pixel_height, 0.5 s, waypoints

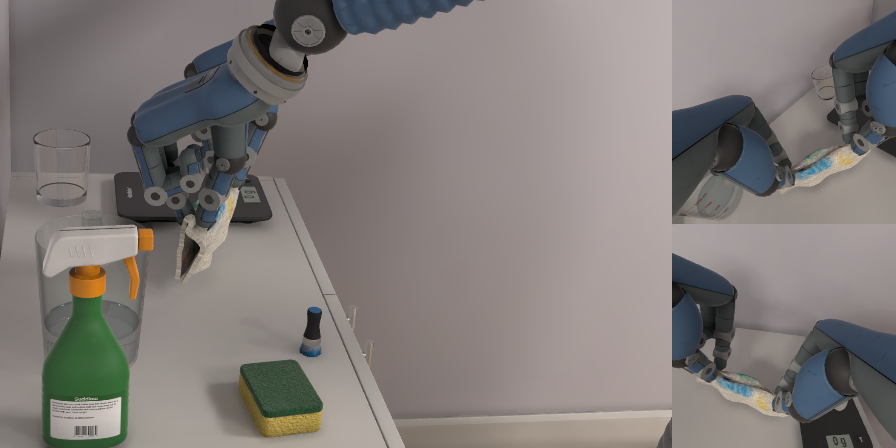R -93 537 1389, -1 97 -24, -98 3 17, 0, tips 27 60 199, 31 83 200, 11 72 101, -19 69 90. L -117 540 1250, 6 98 16, 99 -3 -17, 0, tips 27 -63 199, 30 -88 201, 11 -70 104, -18 -66 92. Camera 652, 4 40 92, 99 -10 0

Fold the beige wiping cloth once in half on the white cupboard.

R231176101500500500500t502529490i505473490m500500500r500500500 L201218099500500500501t502471489i505528489m500498498r500498497
